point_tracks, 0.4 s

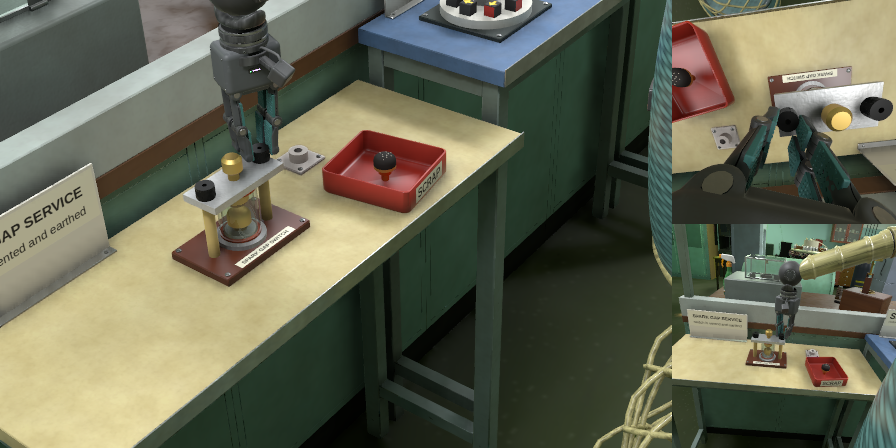R -112 -117 1537, 5 82 57, -89 30 -35, 24. Base. Camera 918, -6 -82 -58
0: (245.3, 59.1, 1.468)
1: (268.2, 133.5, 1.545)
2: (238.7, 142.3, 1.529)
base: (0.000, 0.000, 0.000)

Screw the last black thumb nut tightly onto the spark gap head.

0: (254.8, 58.4, 1.469)
1: (268.9, 138.3, 1.534)
2: (255.4, 136.3, 1.540)
